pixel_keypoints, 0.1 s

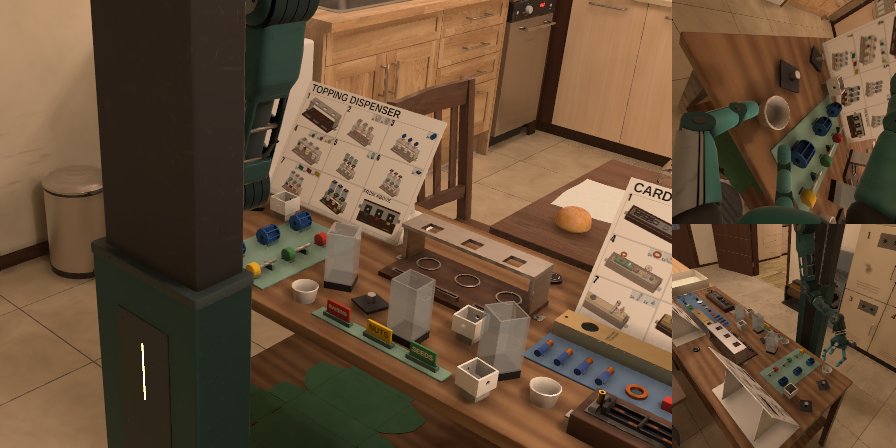R -325 2 1842, 34 21 92, 92 -27 -28, 118, tips 0 -42 151, 100 58 134, -38 22 153. Base. Camera 883, 6 -90 -43

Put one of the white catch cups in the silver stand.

R325484510327515509381491510t500499500i499500501m500500500 B500500500
